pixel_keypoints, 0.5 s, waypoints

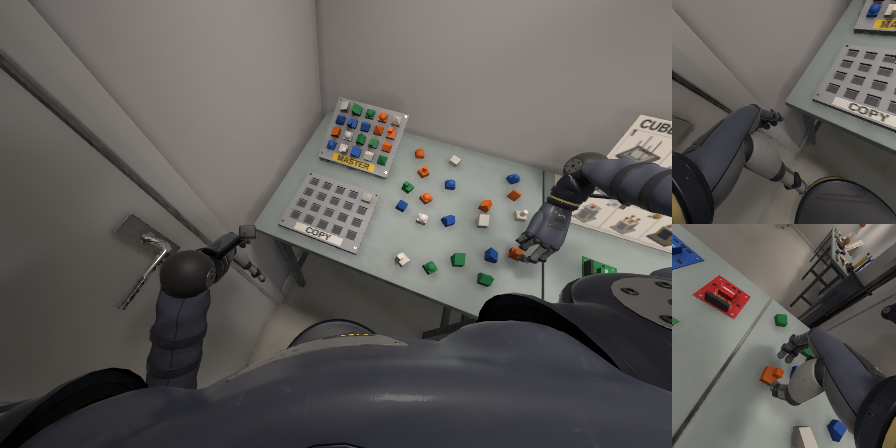R 511 65 644, 0 48 88, -40 80 -44, 38, tips 15 20 124, 24 73 125, 6 74 125, -10 40 66, -21 39 60. L -204 85 591, 33 45 83, 52 65 -55, 96, tips 15 12 123, 21 -106 124, 4 -106 125, -13 -107 122, -28 -104 102. Base. Camera 652, 0 -48 -88

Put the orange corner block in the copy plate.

R718510536684528527683551534t500500500i500500500m500500500r500500499l500500500 L380522499 B500500500
